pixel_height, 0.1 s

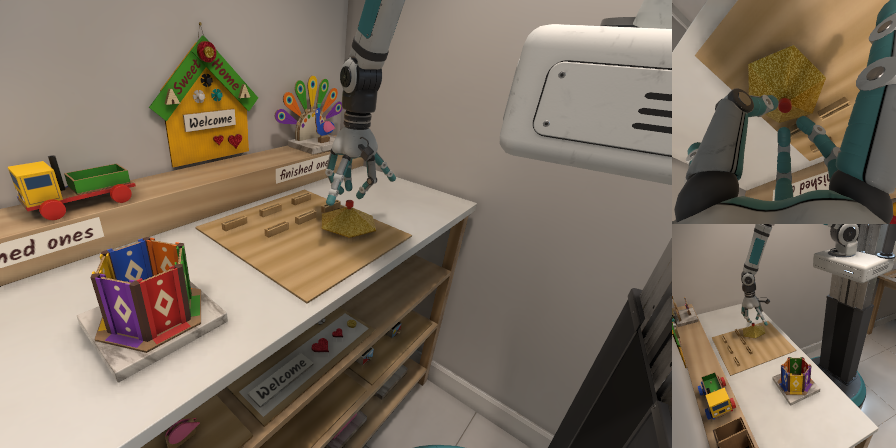R 57 330 813, 0 100 0, -73 0 68, 34, tips 0 -25 147, 113 -37 129, 15 20 147, -15 21 146, -113 -37 129. Base. Camera 435, 3 46 89, 100 -6 0

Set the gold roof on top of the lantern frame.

R350192097500500500497t500504500i499500501m498498500r501498500l500500500 B500500500
